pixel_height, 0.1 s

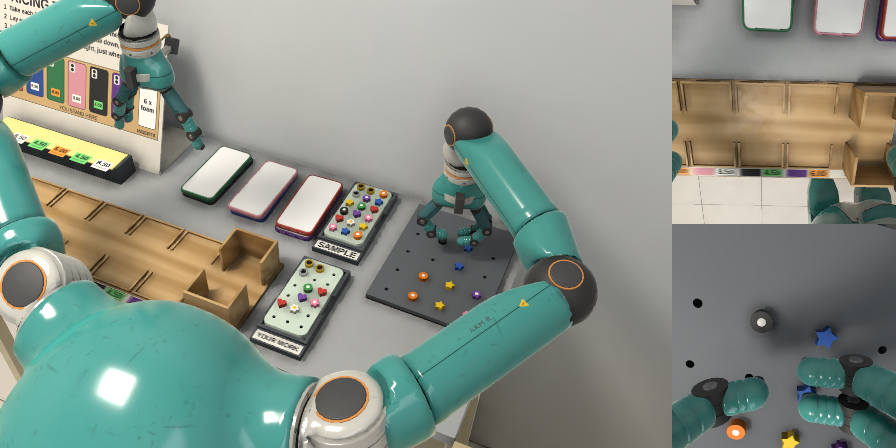R 203 877 883, 0 100 -1, 99 0 -14, 16, tips 0 -17 130, 12 16 131, -12 15 130. L -291 683 944, 0 100 0, 90 0 -45, 126, tips 0 75 145, 12 -74 147, -12 -74 147. Base. Camera 928, 0 69 72, 100 0 0

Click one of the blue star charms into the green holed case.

R466237044501500500500t500500500i500500500m500500500 L158128245 B500500500
